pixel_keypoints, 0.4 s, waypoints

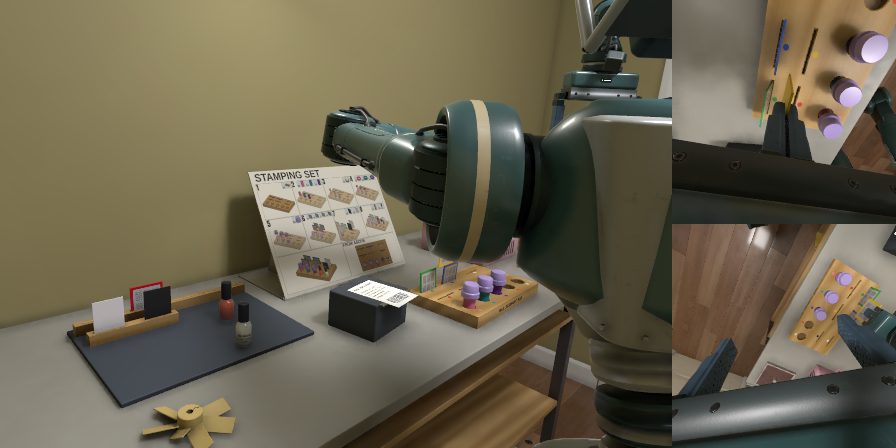R 462 -150 844, -5 97 24, -99 -7 8, 110. L 251 44 1029, -5 97 24, 71 21 -68, 1. Base. Camera 414, 5 -97 -24

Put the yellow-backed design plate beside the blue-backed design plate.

R762274500787380500714374500 L637478526633556528628553523 B500500500
